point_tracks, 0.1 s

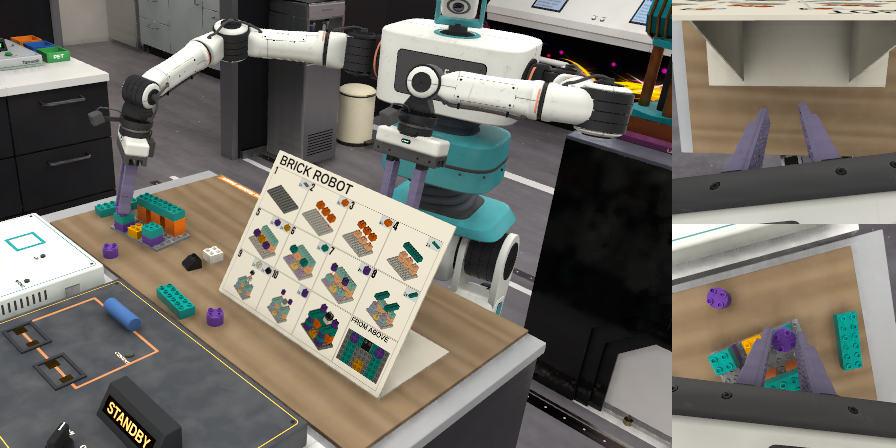R -473 -43 1543, -25 90 36, -38 -44 82, 31. L 110 -8 1299, -19 94 28, -81 -31 50, 41. Base. Camera 748, 6 -89 -44
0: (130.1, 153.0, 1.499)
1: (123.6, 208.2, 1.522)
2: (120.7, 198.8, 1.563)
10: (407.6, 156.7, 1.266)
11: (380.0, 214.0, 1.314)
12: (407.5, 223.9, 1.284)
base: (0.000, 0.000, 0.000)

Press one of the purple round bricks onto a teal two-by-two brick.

0: (129.5, 158.7, 1.505)
1: (122.9, 212.2, 1.534)
2: (120.9, 205.5, 1.563)
10: (406.3, 157.3, 1.265)
11: (379.0, 214.5, 1.314)
12: (406.5, 224.4, 1.283)
